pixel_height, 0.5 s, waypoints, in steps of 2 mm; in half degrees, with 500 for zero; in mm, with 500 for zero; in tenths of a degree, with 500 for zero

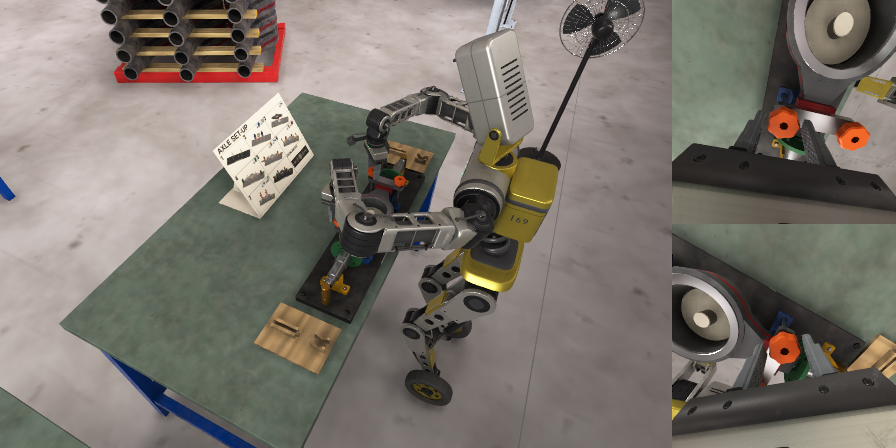R 140 942 1120, 0 100 0, -26 0 97, 50. L 21 941 877, 0 100 0, 91 0 -42, 50. Base. Camera 1933, 0 74 68, 100 -1 0

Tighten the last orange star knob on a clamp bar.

R373170495499382500500 L340219496500383500500 B500500500
